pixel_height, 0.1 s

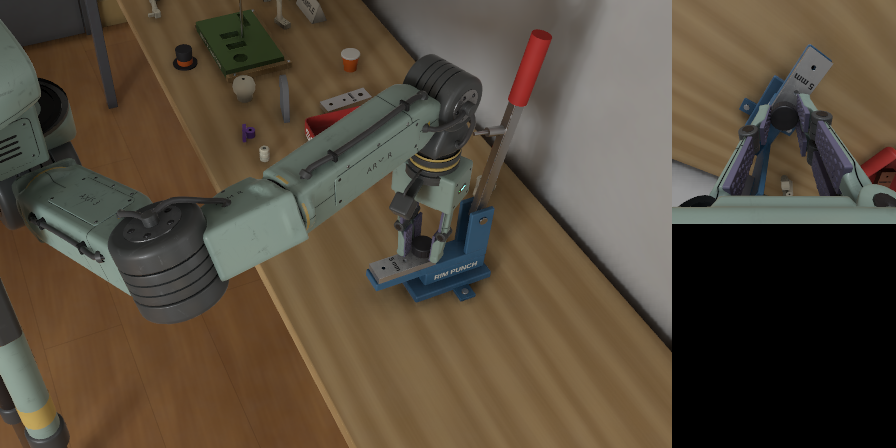R 128 842 796, 0 100 0, -84 0 55, 28. Base. Camera 927, 1 71 70, 100 -1 0

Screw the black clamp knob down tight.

R423241085500560500491
